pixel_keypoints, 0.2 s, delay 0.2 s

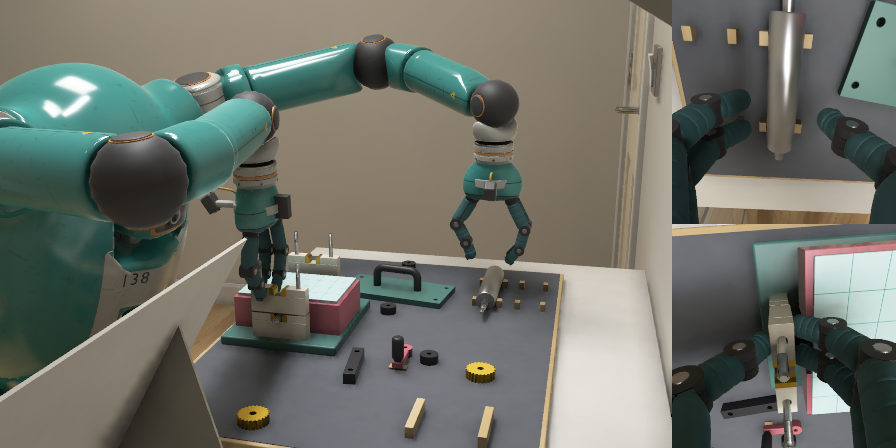R -100 86 1130, 5 95 30, 30 -30 90, 10, tips 0 -15 144, 12 12 146, -12 12 146. L 246 43 1294, 3 96 28, -96 -5 28, 45, tips 0 32 145, 12 -31 147, -12 -31 147. Base. Camera 1285, -2 -96 -27

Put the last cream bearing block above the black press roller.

R421468500425597502431586499t500499500m500500500 L655429500631537501675541500t500500500i500500500m500500500 B500500500
